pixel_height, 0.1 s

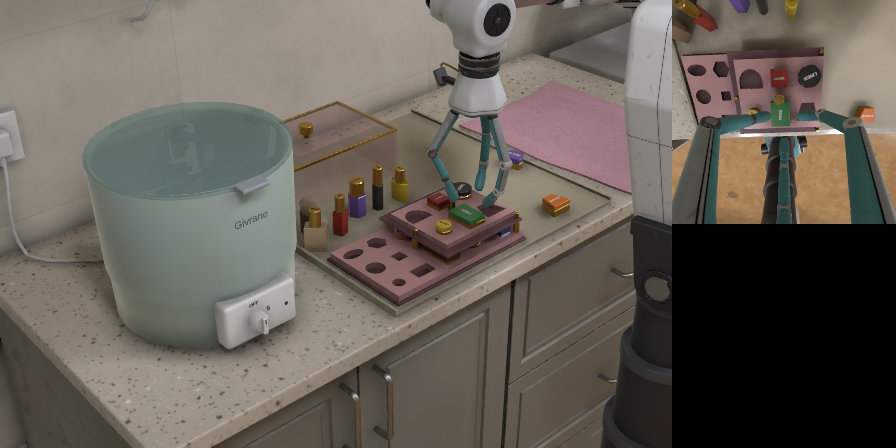R 186 774 1378, 0 100 0, 99 0 12, 46, tips 0 -29 199, 26 15 199, -24 15 199. Base. Camera 879, -2 51 86, 100 4 0

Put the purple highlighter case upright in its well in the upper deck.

R478167133500512500489t500506498i493496498m507495498 B500500500
